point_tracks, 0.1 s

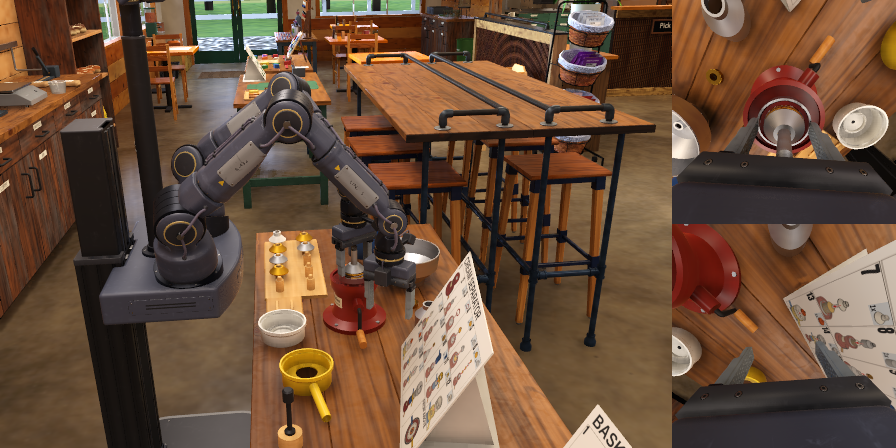R 123 194 1463, 2 93 37, 86 17 -48, 89. L 48 111 1644, 1 93 37, -80 23 -55, 72. Base. Camera 1602, -2 -93 -37
0: (388.7, 259.9, 1.419)
1: (367.3, 301.6, 1.489)
2: (409.6, 312.6, 1.437)
10: (353.3, 222.9, 1.599)
11: (339.2, 270.6, 1.618)
12: (367.0, 261.1, 1.669)
base: (0.000, 0.000, 0.000)

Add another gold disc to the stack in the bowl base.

0: (388.6, 259.8, 1.419)
1: (367.3, 301.5, 1.489)
2: (409.6, 312.6, 1.437)
10: (352.9, 222.7, 1.600)
11: (338.9, 270.4, 1.618)
12: (366.7, 261.0, 1.669)
